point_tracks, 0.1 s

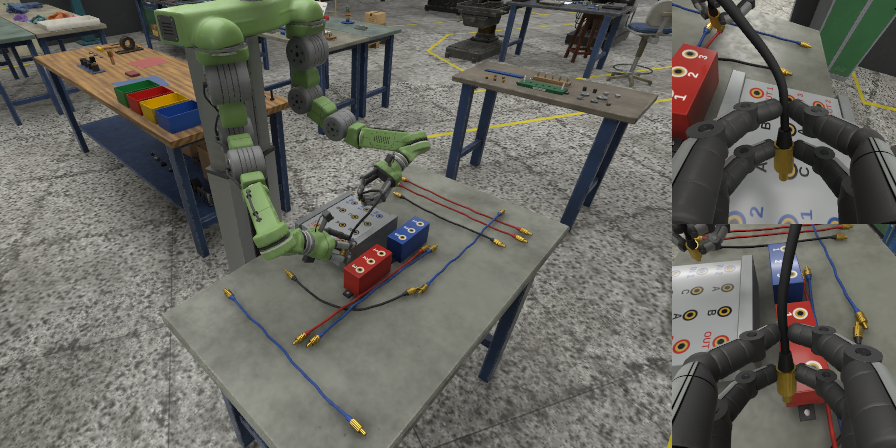R 27 57 1066, 65 8 75, 64 47 -61, 3, tips 19 -9 146, 18 10 146, -18 14 146, -18 -12 145. L 89 -84 1236, -69 70 -17, -70 -60 38, 2, tips 18 9 146, 18 -9 146, -18 -12 145, -18 14 145. Base. Camera 852, -1 -80 -60
0: (314.2, 242.3, 0.976)
1: (342.1, 242.0, 1.073)
2: (347.5, 246.2, 1.059)
3: (0.019, -0.009, 0.146)
4: (0.018, 0.010, 0.146)
5: (-0.018, 0.014, 0.146)
6: (-0.018, -0.012, 0.145)
10: (388.5, 170.5, 1.257)
11: (360.5, 194.3, 1.240)
12: (365.7, 198.3, 1.232)
13: (0.018, 0.009, 0.146)
14: (0.018, -0.009, 0.146)
15: (-0.018, -0.012, 0.145)
16: (-0.018, 0.014, 0.145)
base: (0.000, 0.000, 0.000)

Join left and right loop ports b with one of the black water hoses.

0: (314.1, 243.1, 0.975)
1: (342.4, 243.0, 1.071)
2: (347.2, 246.6, 1.059)
3: (0.019, 0.036, 0.108)
4: (0.018, -0.047, 0.087)
5: (-0.018, -0.040, 0.094)
6: (-0.018, 0.041, 0.092)
10: (388.6, 171.0, 1.256)
11: (360.9, 195.0, 1.239)
12: (365.5, 198.7, 1.231)
13: (0.018, -0.036, 0.108)
14: (0.018, 0.046, 0.087)
15: (-0.018, 0.043, 0.091)
16: (-0.018, -0.041, 0.093)
base: (-0.013, 0.005, 0.021)
